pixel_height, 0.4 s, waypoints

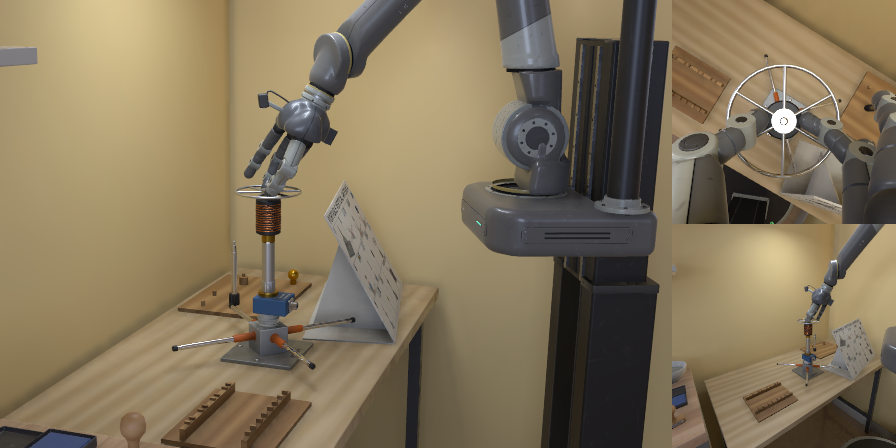R -119 317 1711, -46 88 -9, -20 -1 98, 33, tips 0 -29 176, 30 98 175, 0 27 178, -30 98 175. Base. Camera 656, 0 22 98, 100 -2 0

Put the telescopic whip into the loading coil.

R270177354500500500506t500498500i500525483m500502500r500525484 B500500500
